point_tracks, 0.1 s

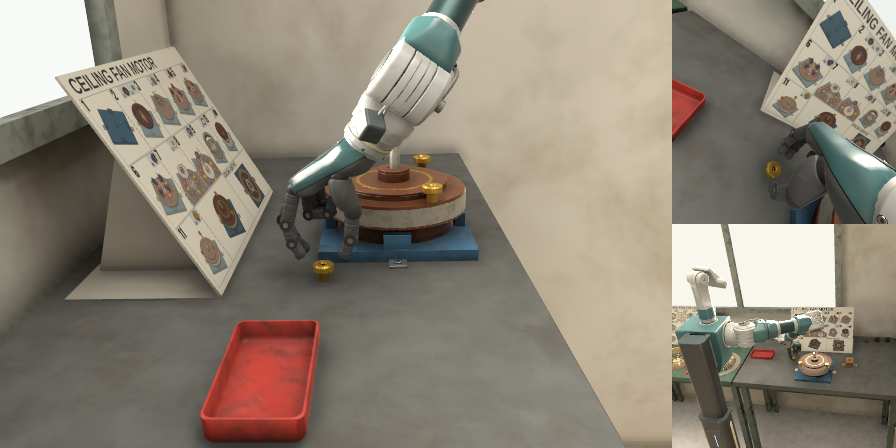R -16 29 766, 5 94 34, -96 -6 28, 40, tips 15 20 124, 24 74 125, 6 75 125, -10 40 66, -21 39 60. Base. Camera 332, -4 -94 -34
0: (316.6, 150.9, 0.725)
1: (345.5, 247.9, 0.758)
2: (299.3, 244.6, 0.775)
3: (0.015, 0.020, 0.124)
4: (0.024, 0.074, 0.125)
5: (0.006, 0.075, 0.125)
6: (-0.010, 0.040, 0.066)
7: (-0.021, 0.039, 0.060)
base: (0.000, 0.000, 0.000)

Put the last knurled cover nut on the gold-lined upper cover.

0: (316.4, 150.8, 0.725)
1: (343.7, 247.8, 0.758)
2: (300.3, 244.6, 0.774)
3: (0.015, 0.021, 0.124)
4: (0.024, 0.073, 0.125)
5: (0.006, 0.074, 0.125)
6: (-0.010, 0.040, 0.065)
7: (-0.021, 0.039, 0.059)
